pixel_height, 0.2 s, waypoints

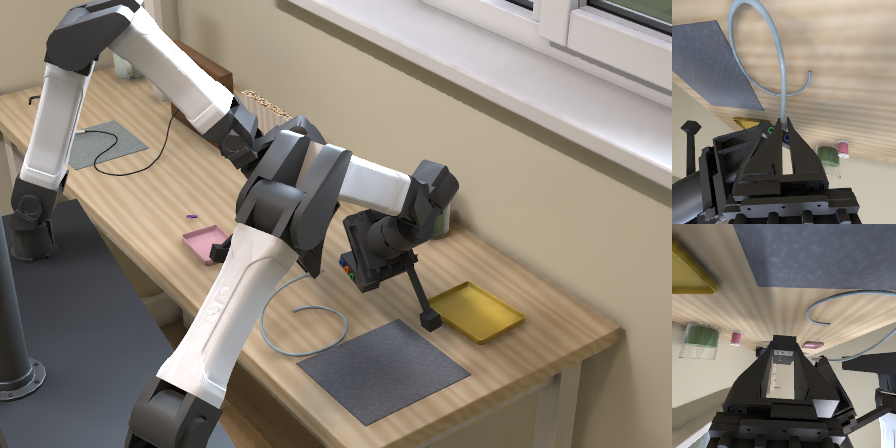R 43 936 1412, -37 65 66, -87 -1 -48, 29. L -47 925 1423, 55 84 5, -50 27 82, 8. Camera 1008, -1 51 86, 100 1 0

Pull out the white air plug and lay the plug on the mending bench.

R371279072499506502490 L312268082502502503492
